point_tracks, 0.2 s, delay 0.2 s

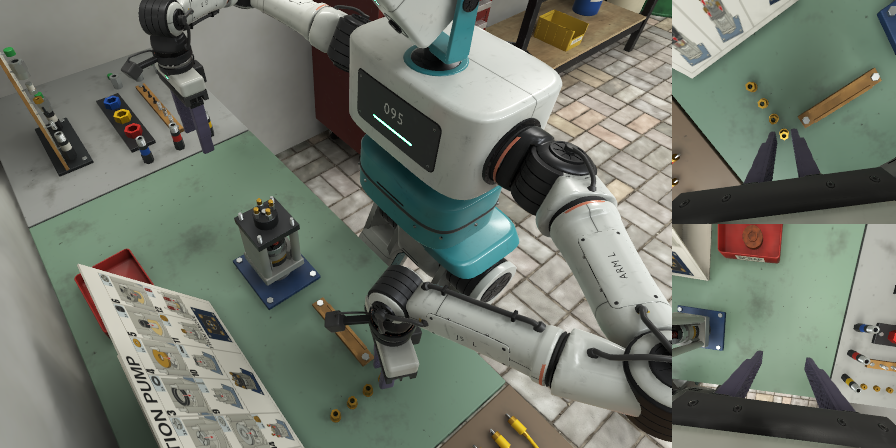R -298 -190 986, 1 65 76, -60 -60 52, 77. L 84 261 803, 1 65 76, -21 -74 64, 27. Base. Camera 815, -1 -65 -76
0: (182.4, 86.5, 0.895)
1: (207.5, 146.8, 0.961)
2: (187.4, 124.3, 1.011)
10: (387.8, 340.2, 0.712)
11: (379.0, 358.8, 0.818)
12: (386.3, 384.1, 0.788)
base: (0.000, 0.000, 0.000)

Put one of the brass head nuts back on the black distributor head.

10: (387.8, 344.6, 0.724)
11: (379.1, 362.4, 0.830)
12: (386.3, 387.3, 0.801)
